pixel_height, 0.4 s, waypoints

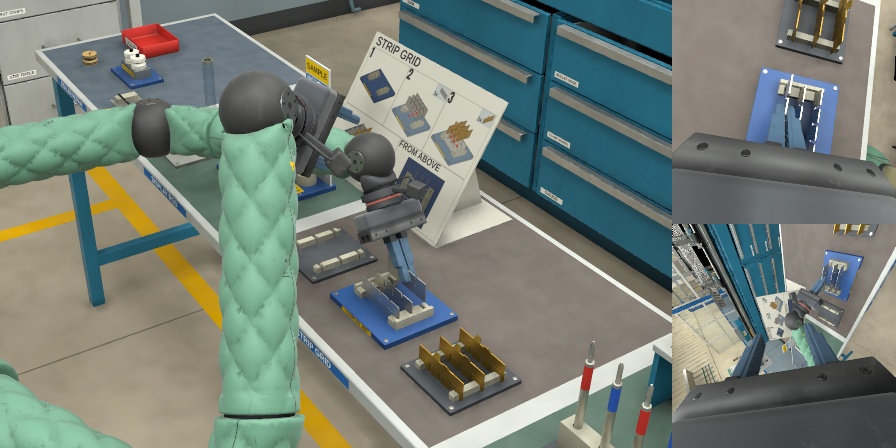R 2 596 1162, 44 55 71, -41 82 -39, 56. L 117 961 1377, 31 81 -50, -85 0 -53, 2. Camera 1026, 0 53 85, 100 0 0

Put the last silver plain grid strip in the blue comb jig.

L406285041500500500498
